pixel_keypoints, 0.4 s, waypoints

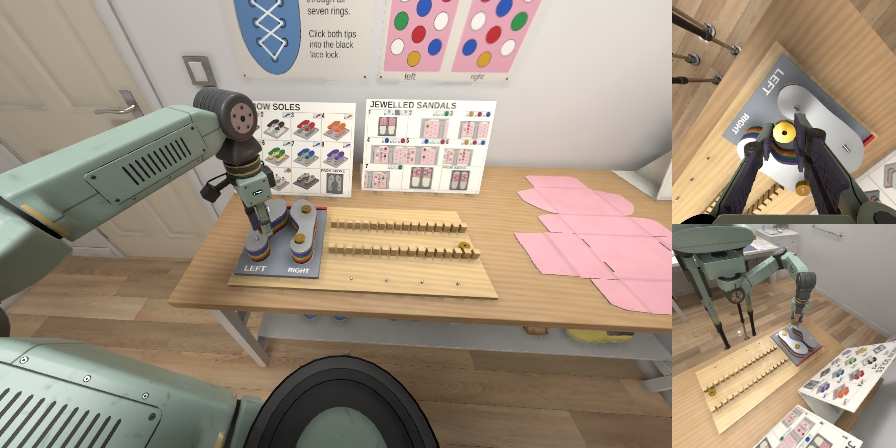R -169 3 522, 1 71 71, -59 -57 57, 25. Base. Head 3 45. Camera 497, 0 -71 -71

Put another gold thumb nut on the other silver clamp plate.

R402442524419507536415501505 B500500500
